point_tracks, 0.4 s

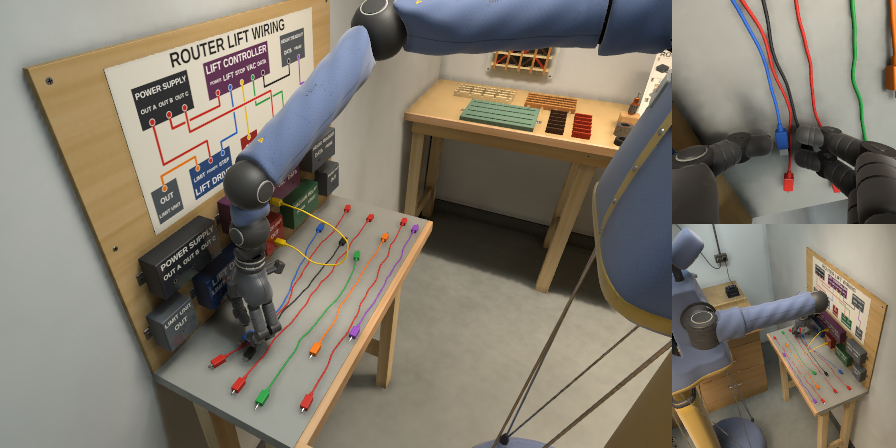R -190 236 949, -10 85 51, 65 44 -62, 25, tips 0 -24 158, 15 23 160, -15 23 160. Base. Camera 768, 0 -81 -58
0: (249.6, 286.8, 0.888)
1: (244.7, 322.7, 0.963)
2: (255.3, 334.7, 0.935)
3: (0.000, -0.024, 0.158)
4: (0.015, 0.023, 0.160)
5: (-0.015, 0.023, 0.160)
base: (0.000, 0.000, 0.000)

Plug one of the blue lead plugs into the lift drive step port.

0: (244.9, 295.1, 0.891)
1: (242.9, 328.8, 0.970)
2: (253.3, 340.8, 0.943)
base: (0.000, 0.000, -0.001)
